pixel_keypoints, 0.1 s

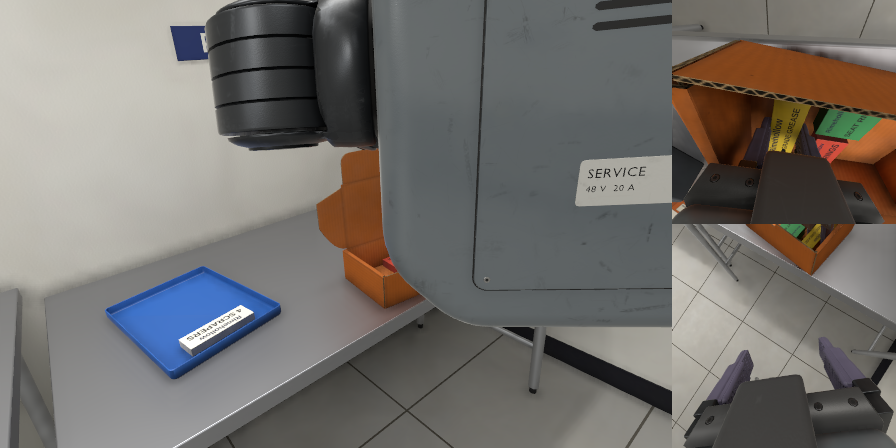R 491 5 771, -41 81 41, 17 -38 91, 94. L 236 90 999, -5 82 57, -87 25 -42, 35. Base. Camera 490, -9 -93 -36

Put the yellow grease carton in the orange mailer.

R786424500 L599495501579557498600546503 B500500500
